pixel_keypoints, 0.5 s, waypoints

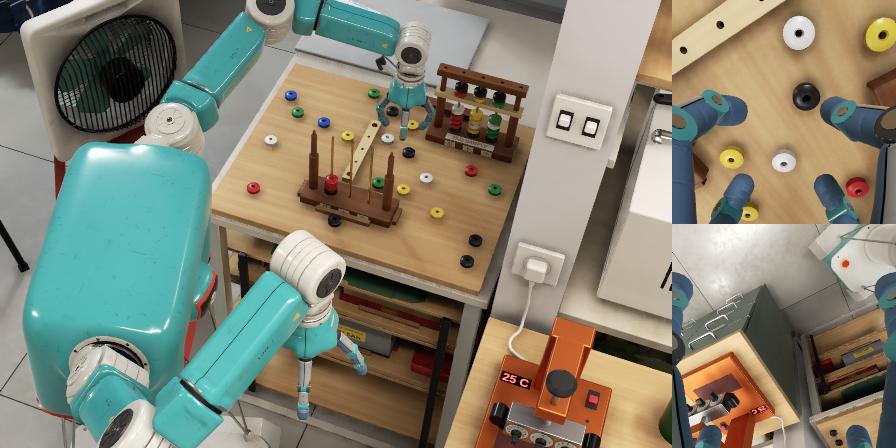R -38 190 1353, -2 65 76, 6 -76 65, 126, tips 0 -73 123, 72 0 123, 0 72 123, -72 0 123. L 145 -215 2136, -4 65 76, 11 -75 65, 61, tips 0 37 123, 37 0 123, 0 -37 124, -37 0 123. Base. Camera 2349, 3 -65 -76

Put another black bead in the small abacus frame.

R471631500 L579296517572336517575379515t500500500i500500500m500500500r500500500 B500500500
